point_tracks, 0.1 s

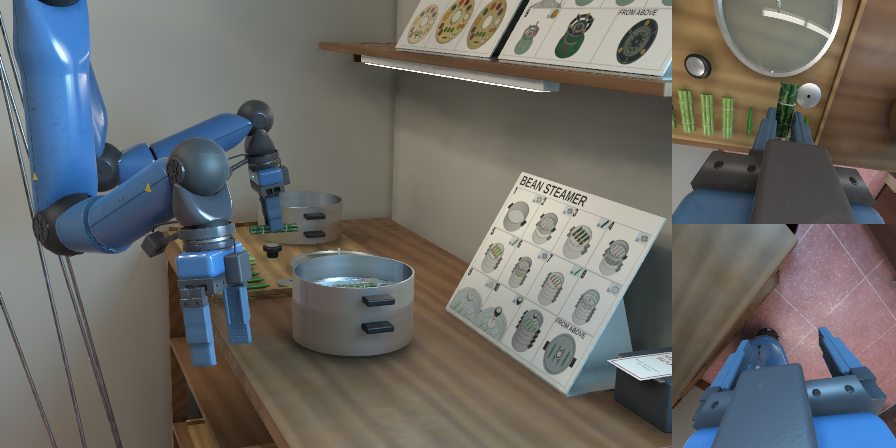R -142 151 1145, 12 99 11, -32 14 -94, 94. L -129 -1 1903, 15 95 28, 32 22 -92, 24. Base. Camera 559, 1 -97 -23
0: (208.5, 249.3, 1.132)
1: (240.0, 332.1, 1.199)
2: (200.5, 356.2, 1.092)
10: (263.0, 166.9, 1.869)
11: (275.7, 224.9, 1.883)
12: (270.3, 220.3, 1.923)
base: (0.000, 0.000, 0.000)

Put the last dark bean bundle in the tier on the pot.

0: (208.6, 249.3, 1.132)
1: (240.1, 332.1, 1.199)
2: (200.6, 356.2, 1.092)
10: (272.9, 167.2, 1.823)
11: (285.7, 226.6, 1.837)
12: (280.4, 222.2, 1.874)
